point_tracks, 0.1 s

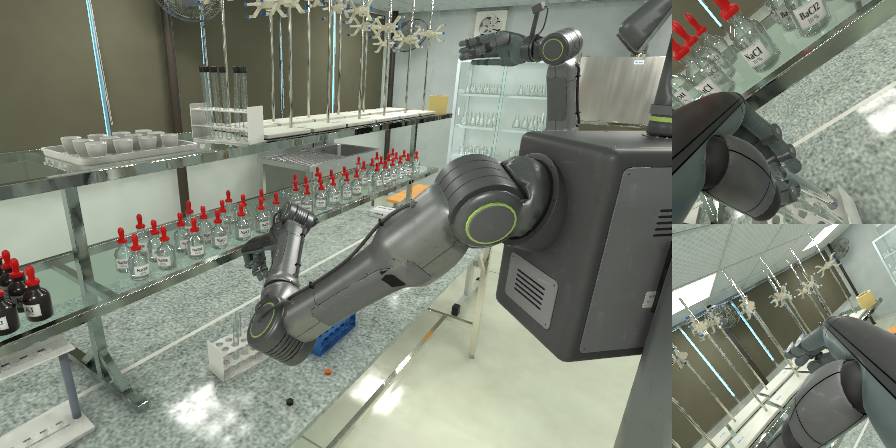R 355 -477 1167, -93 11 34, 23 -54 81, 114, tips 18 -13 147, 25 124 148, 5 125 149, -15 125 145, -33 123 122. L -203 145 1206, -9 91 41, 82 31 -49, 4, tips 17 -40 147, 29 -61 149, 7 -63 148, -12 -51 67, -26 -50 61. Camera 793, 2 -94 -33
0: (510.6, 38.7, 1.126)
1: (464.1, 55.3, 1.113)
2: (463.5, 44.8, 1.221)
3: (0.018, -0.013, 0.147)
4: (0.025, 0.124, 0.148)
5: (0.005, 0.125, 0.149)
6: (-0.015, 0.125, 0.145)
7: (-0.033, 0.123, 0.122)
10: (264.8, 236.4, 1.157)
11: (267.0, 275.6, 1.200)
12: (260.7, 272.5, 1.212)
13: (0.017, -0.040, 0.147)
14: (0.029, -0.061, 0.149)
15: (0.007, -0.063, 0.148)
16: (-0.012, -0.051, 0.067)
17: (-0.026, -0.050, 0.061)

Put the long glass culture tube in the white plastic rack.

0: (510.6, 38.8, 1.126)
1: (464.1, 55.4, 1.113)
2: (463.5, 44.8, 1.221)
10: (264.7, 243.8, 1.165)
11: (266.3, 282.1, 1.210)
12: (261.2, 279.5, 1.219)
13: (0.018, -0.049, 0.145)
14: (0.026, -0.056, 0.147)
15: (0.007, -0.060, 0.147)
16: (-0.012, -0.052, 0.067)
